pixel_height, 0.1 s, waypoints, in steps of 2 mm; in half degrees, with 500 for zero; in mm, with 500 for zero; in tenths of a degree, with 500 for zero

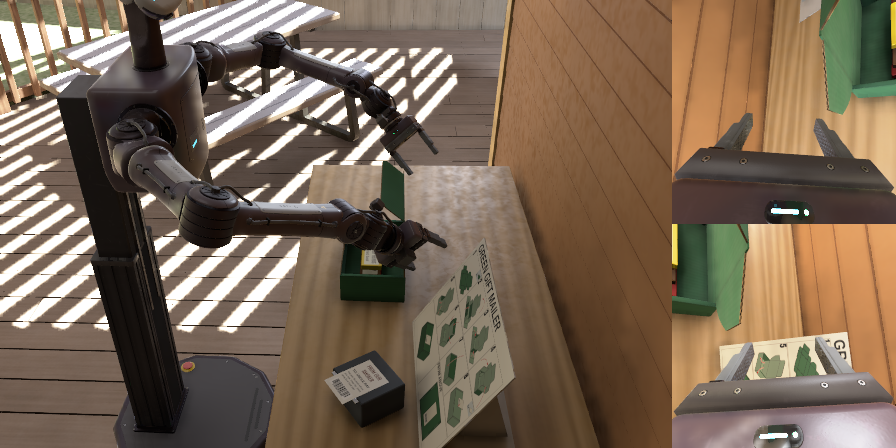R 184 920 1224, 66 62 42, 70 -71 -6, 85. L 220 920 1661, 58 62 -52, -70 71 5, 85. Base. Camera 1950, -1 56 83, 100 2 0

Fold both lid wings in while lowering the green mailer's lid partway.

R425253515500501500500 L420160515499501500500 B500499500
